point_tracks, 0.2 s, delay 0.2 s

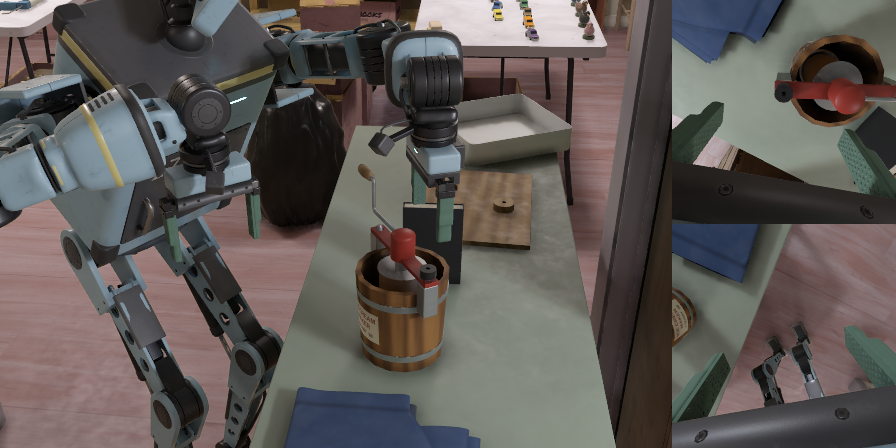R -174 24 1186, 3 87 49, -87 27 -41, 110. L 142 -15 1229, 3 87 49, -21 -47 86, 110. Base. Camera 902, -3 -87 -49
0: (205.7, 164.4, 1.127)
1: (255.8, 227.4, 1.213)
2: (172.0, 252.0, 1.159)
10: (431.6, 139.3, 1.171)
11: (417.1, 194.1, 1.285)
12: (443.6, 233.9, 1.174)
base: (0.000, 0.000, 0.000)

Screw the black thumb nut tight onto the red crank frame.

done
